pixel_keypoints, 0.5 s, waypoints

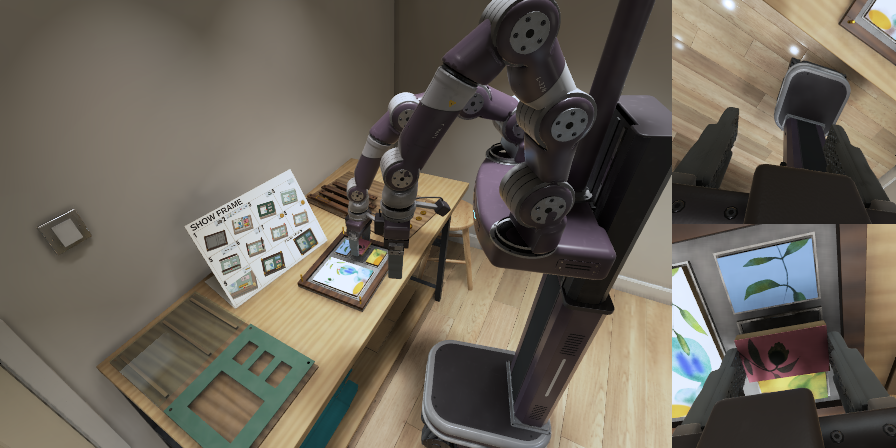R 86 72 1252, 9 80 59, 51 -55 66, 74. L 133 77 794, 8 79 60, 18 -60 78, 78. Base. Camera 870, -9 -80 -60

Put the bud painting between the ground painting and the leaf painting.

R522497512518548515529527509 L560485501 B500500500
